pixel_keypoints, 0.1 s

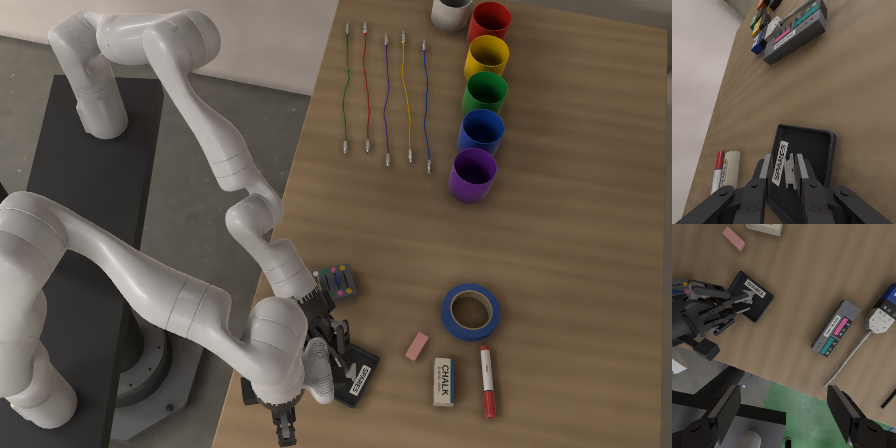R -83 278 1235, -1 44 90, 16 88 -44, 85. L -1 251 1458, 45 86 23, -73 22 65, 24. Camera 1450, 4 -47 -88

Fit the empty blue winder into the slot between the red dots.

L468621500489704501508701499
